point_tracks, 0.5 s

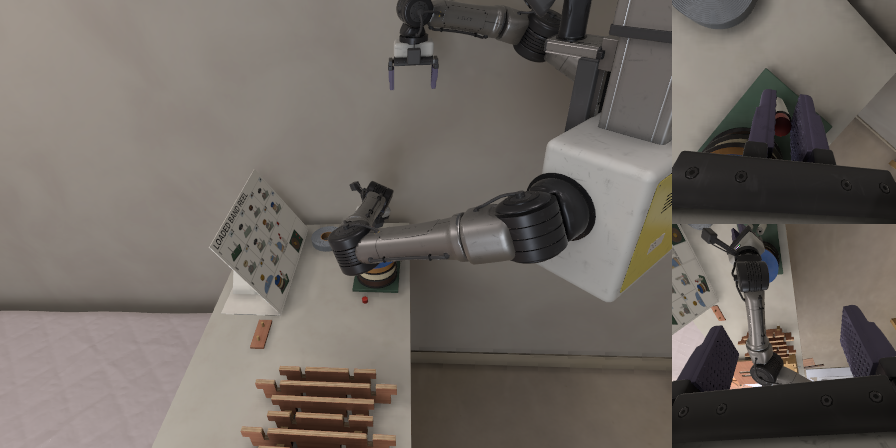R 197 -364 1160, 7 83 56, 99 0 -12, 94. L 106 0 1452, -8 45 89, 92 -31 25, 17. Base. Camera 987, -12 -80 -59
0: (412.9, 32.3, 1.094)
1: (389.2, 82.7, 1.167)
2: (434.1, 81.0, 1.153)
10: (373.9, 204.7, 1.345)
11: (373.1, 221.2, 1.456)
12: (362.8, 224.7, 1.447)
base: (0.000, 0.000, 0.000)

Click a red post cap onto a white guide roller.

0: (412.8, 32.3, 1.093)
1: (389.2, 82.7, 1.167)
2: (434.1, 81.1, 1.153)
10: (374.0, 206.1, 1.348)
11: (371.8, 222.9, 1.457)
12: (364.3, 225.5, 1.451)
